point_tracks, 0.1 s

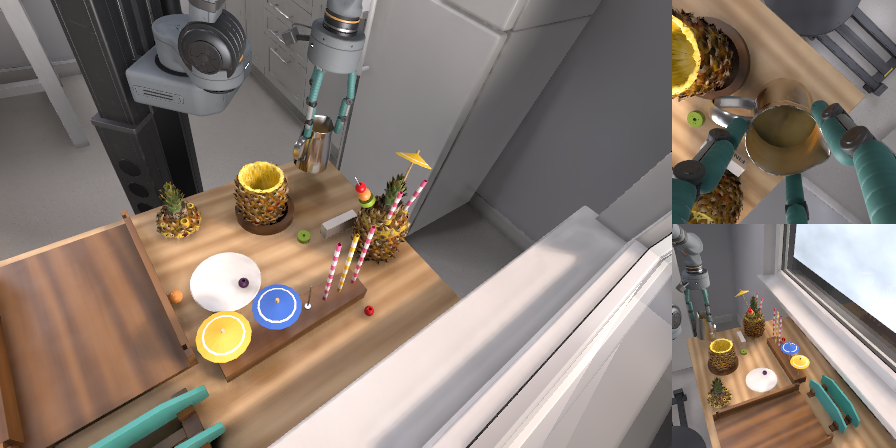R -38 -223 767, -23 65 72, -47 -72 50, 70. Base. Camera 638, 15 -62 -77
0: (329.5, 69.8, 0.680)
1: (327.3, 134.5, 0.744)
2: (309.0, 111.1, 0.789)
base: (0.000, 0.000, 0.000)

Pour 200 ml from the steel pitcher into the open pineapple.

0: (334.5, 48.9, 0.651)
1: (325.3, 115.7, 0.713)
2: (311.6, 98.0, 0.750)
